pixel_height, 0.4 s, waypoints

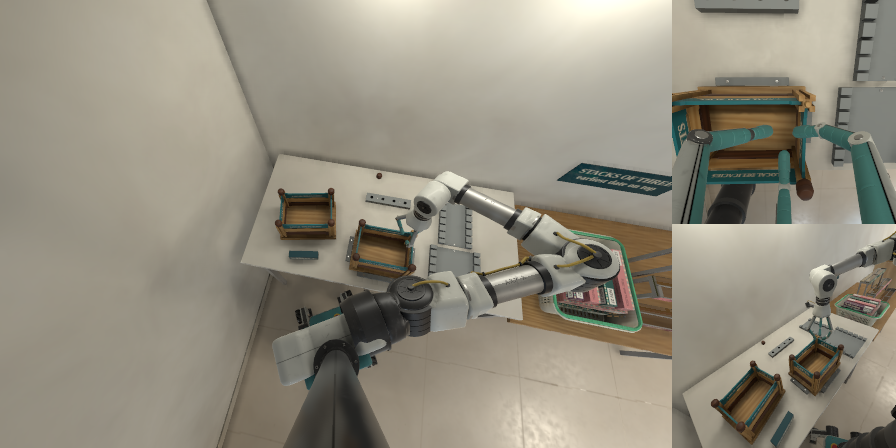R 276 940 339, 2 100 -3, 75 -3 -66, 30, tips 0 -23 198, 17 10 198, -19 11 198. Base. Camera 1133, 0 92 39, 100 1 0

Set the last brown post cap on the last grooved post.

R396211147503564505508t500498501i505503502m496502501 B500500500
